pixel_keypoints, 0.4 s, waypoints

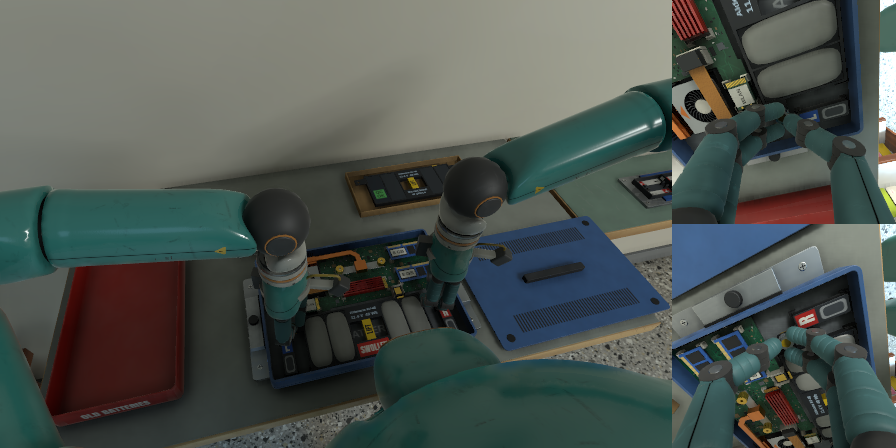R 157 112 637, -3 66 75, -11 74 -66, 3, tips 0 -11 144, 12 10 146, -12 7 146. L -68 151 592, -2 65 76, -12 75 -65, 0, tips 0 8 144, 12 -8 146, -12 -6 146. Base. Camera 592, 2 -65 -76

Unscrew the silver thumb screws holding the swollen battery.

R613534500590595496598607504t500505498i500495499m500494498 L449582502458653504452638500t500494498i500507498m500504498 B500500500
